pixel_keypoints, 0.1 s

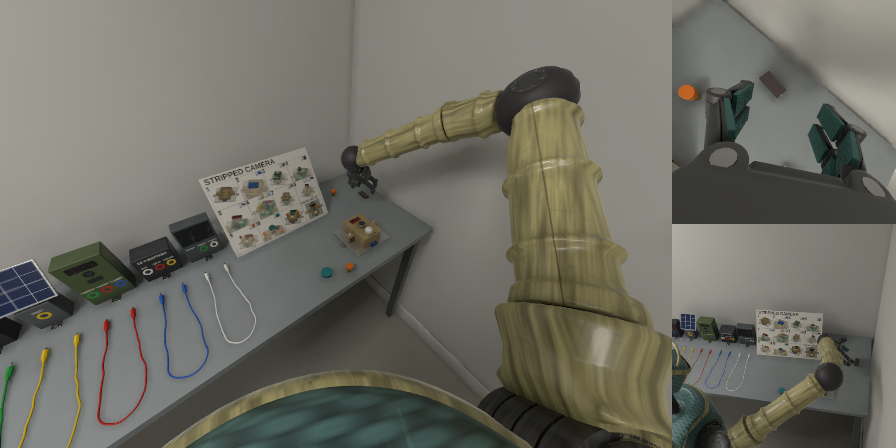R 125 -172 998, 28 24 93, 88 31 -35, 82. Base. Head -14 42. Camera 652, 0 -74 -67

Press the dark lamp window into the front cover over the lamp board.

R520419527518433524538443514 B500500500
